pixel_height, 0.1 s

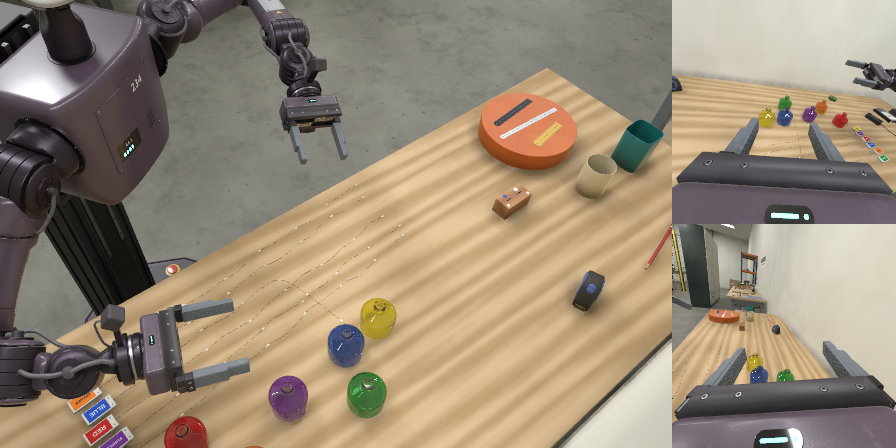R -129 736 378, 95 7 31, 31 -26 -91, 110. L -6 778 782, 28 29 -92, -92 -18 -34, 72. Camera 1023, 2 79 62, 100 -2 0

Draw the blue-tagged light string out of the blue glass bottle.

R231334287500500500500 L320179228512491501490
